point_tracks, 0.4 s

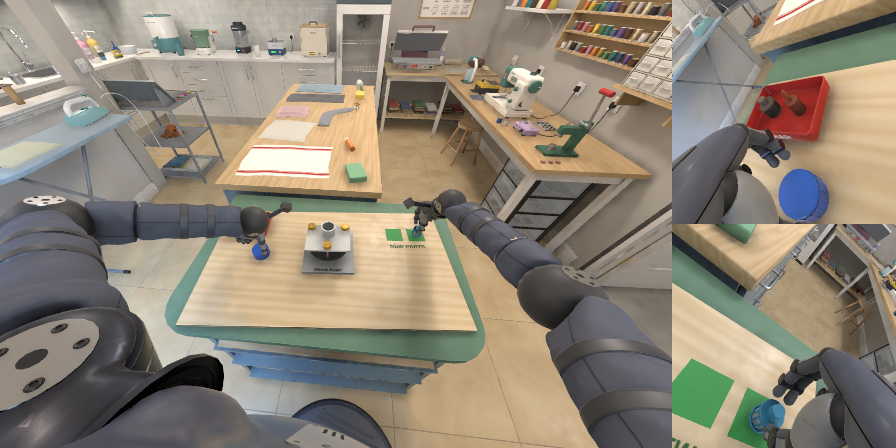R 299 6 803, 0 70 71, 12 -71 69, 28, tips 15 26 125, 24 68 125, 6 68 125, -10 40 66, -21 39 59. L -257 66 741, 0 70 72, 66 53 -52, 67, tips 15 -6 125, 24 -87 126, 6 -87 125, -10 -40 66, -21 -39 60. Base. Head 22 46. Camera 643, 0 -70 -72
0: (428.7, 198.7, 0.717)
1: (419.5, 229.5, 0.787)
2: (417.6, 220.0, 0.820)
3: (0.015, 0.026, 0.125)
4: (0.024, 0.068, 0.125)
5: (0.006, 0.068, 0.125)
6: (-0.010, 0.040, 0.066)
7: (-0.021, 0.039, 0.059)
10: (247.1, 217.0, 0.656)
11: (263.8, 250.9, 0.719)
12: (251.2, 235.6, 0.764)
13: (0.015, -0.006, 0.125)
14: (0.024, -0.087, 0.126)
15: (0.006, -0.087, 0.125)
16: (-0.010, -0.040, 0.066)
17: (-0.021, -0.039, 0.060)
base: (0.000, 0.000, 0.000)
head: (0.385, 0.799)

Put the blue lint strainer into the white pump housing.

0: (428.4, 199.2, 0.719)
1: (419.1, 229.3, 0.790)
2: (417.5, 220.9, 0.819)
3: (0.015, 0.031, 0.125)
4: (0.024, 0.064, 0.125)
5: (0.006, 0.063, 0.125)
10: (247.1, 217.0, 0.655)
11: (263.8, 250.9, 0.718)
12: (251.2, 235.6, 0.764)
